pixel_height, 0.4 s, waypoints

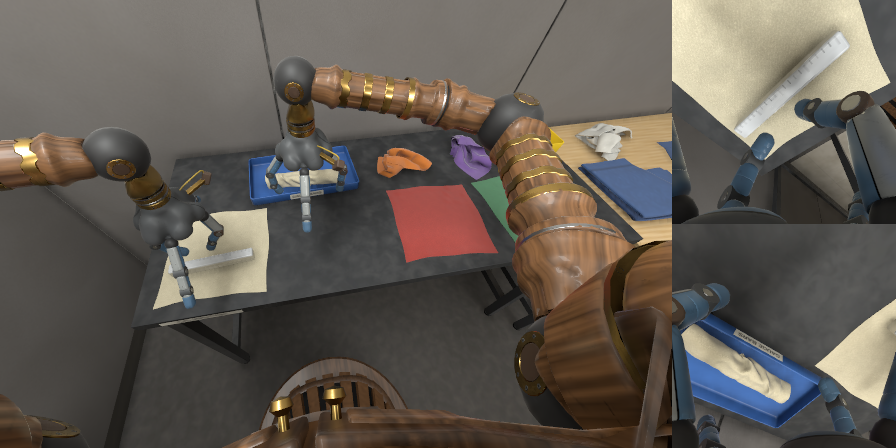R -75 519 498, -1 100 1, -100 -1 -6, 143, tips 0 -85 179, 146 0 158, 0 78 179, -146 0 158. L -339 549 323, 0 100 0, 97 0 26, 40, tips 0 30 179, 146 0 157, 0 -30 179, -146 0 157. Base. Head -10 54. Camera 654, 0 81 58, 100 0 0

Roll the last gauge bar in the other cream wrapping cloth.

R306196135500499500470t500513500i499500500m500481500r500500500 L188255090499496500499i500500500m500500500r500500500 B500500500
